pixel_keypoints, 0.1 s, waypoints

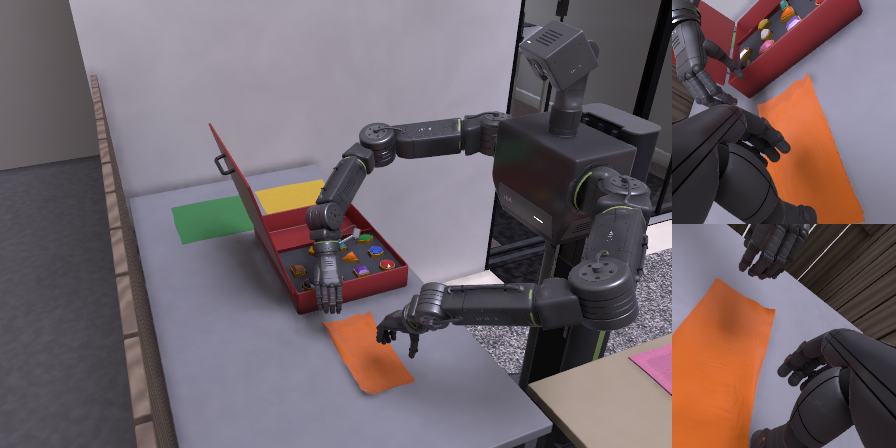R -3 185 1373, 2 87 49, 10 49 -87, 51, tips 12 8 105, 18 71 106, 3 71 105, -11 71 102, -24 73 92. L 143 263 1245, 2 86 51, 59 40 -70, 51, tips 12 -8 104, 18 -71 105, 3 -71 106, -11 -72 102, -23 -73 92. Base. Camera 951, -2 -86 -51

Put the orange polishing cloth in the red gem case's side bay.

R502571484499619487506649482t500500500i500500500m500500500r500499500l500500500 L562603534567682531551653534t500499500i500501500m500500500r500500500l500500500 B500500500
